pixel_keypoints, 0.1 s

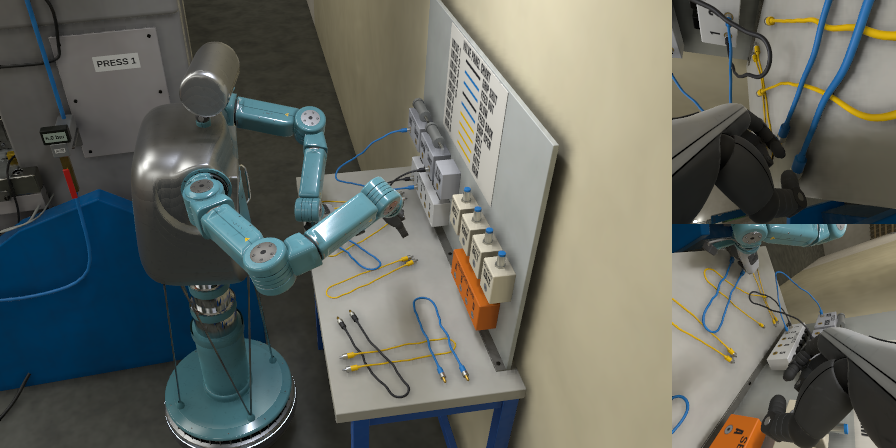R 166 10 1589, 51 63 58, -15 -60 78, 11, tips 17 28 107, 17 66 108, 7 43 74. L -64 1 2012, -38 37 85, -75 41 -52, 10, tips 17 -29 106, 18 -63 107, 7 -44 74. Base. Camera 1245, -2 -79 -61

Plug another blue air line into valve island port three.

R543457500567511498565498502t500500500i500500500m500500500 L492485506473510505483502507t500502501i499497501m500500501 B500500500
